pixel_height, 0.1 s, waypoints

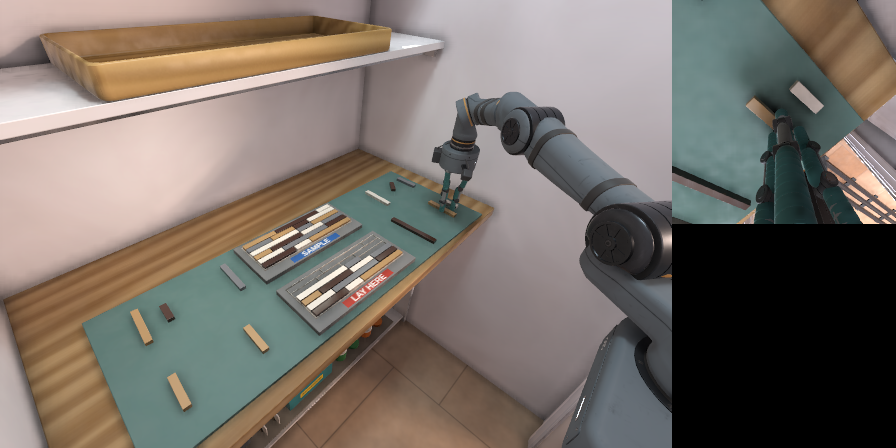R 368 579 870, 2 100 1, 75 -3 66, 24. Camera 612, 2 61 79, 100 -4 0

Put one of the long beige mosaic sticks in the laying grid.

R445203040500500501495
